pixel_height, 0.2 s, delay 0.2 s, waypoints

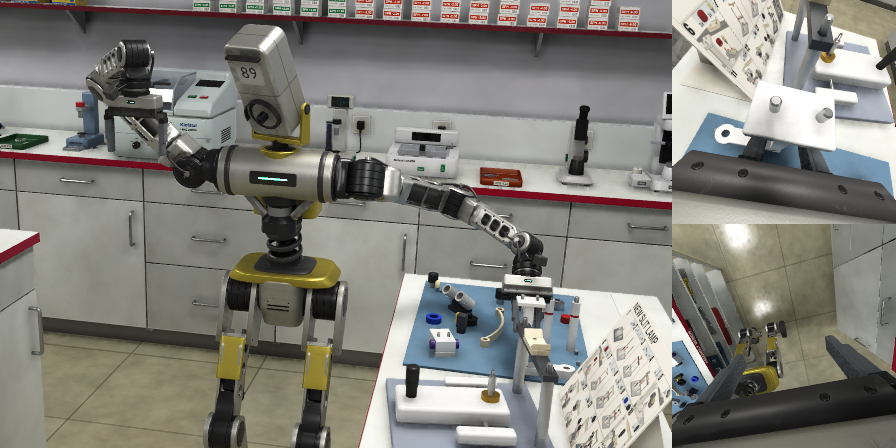R -434 363 1803, 0 100 0, -99 0 17, 110. L 464 725 1713, -9 71 -70, -99 0 13, 37. Base. Camera 846, 1 28 96, 100 -4 0

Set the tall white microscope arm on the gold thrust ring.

R136147483 L526327120500500500500 B499500500
